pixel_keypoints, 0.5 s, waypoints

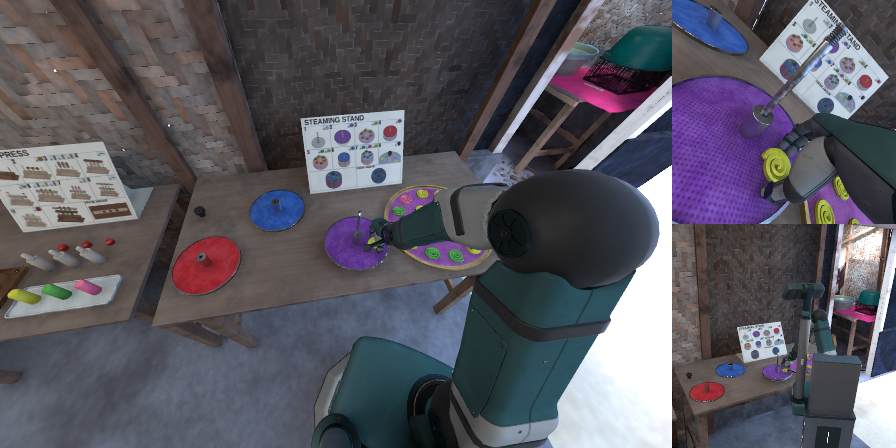R 139 62 778, 0 61 80, -11 -79 60, 53, tips 15 12 125, 21 80 125, 4 79 125. Base. Head 24 53. Camera 708, 0 -60 -80

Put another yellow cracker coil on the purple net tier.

R548487482544536480539505489t500501500i500501500m500501500 B500500500
